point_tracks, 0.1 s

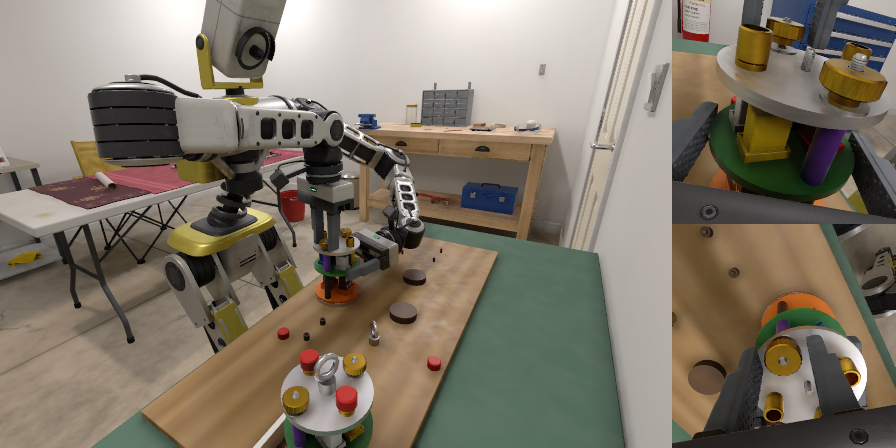R -19 32 666, 2 93 37, -64 -27 72, 34. L 4 83 719, -82 30 -48, -56 -29 78, 94. Base. Camera 424, -2 -93 -36
0: (322.9, 178.8, 0.622)
1: (334.1, 243.9, 0.646)
2: (316.6, 235.4, 0.685)
10: (380.8, 243.8, 0.777)
11: (322.4, 252.9, 0.764)
12: (353.4, 273.9, 0.675)
base: (0.000, 0.000, 0.000)

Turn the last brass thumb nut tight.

0: (323.1, 178.8, 0.622)
1: (327.1, 241.6, 0.657)
2: (323.3, 237.6, 0.675)
10: (380.7, 243.9, 0.777)
11: (323.5, 253.8, 0.760)
12: (351.7, 272.8, 0.679)
